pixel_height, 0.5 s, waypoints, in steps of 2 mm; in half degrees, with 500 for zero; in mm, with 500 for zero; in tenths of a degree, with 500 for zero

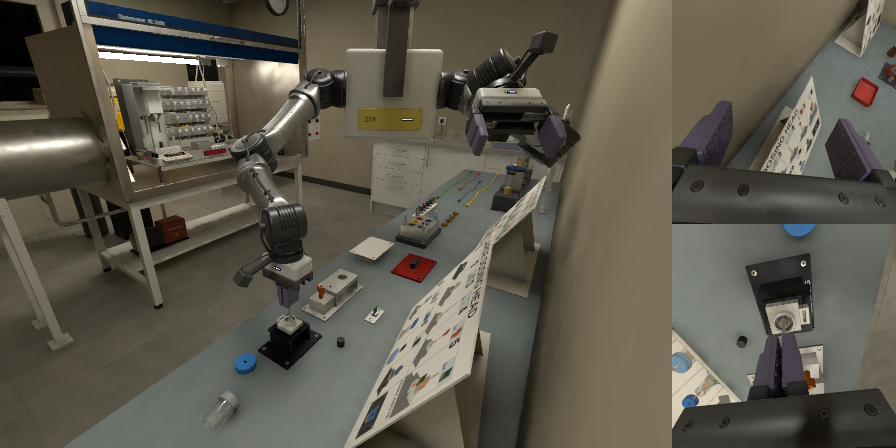R -97 414 561, 0 100 0, -82 0 57, 3. L 268 70 477, -9 51 -85, -99 0 11, 94. Base. Camera 1394, 0 39 92, 100 -1 0

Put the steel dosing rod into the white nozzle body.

R288299487500501501525 L515141662 B500500500
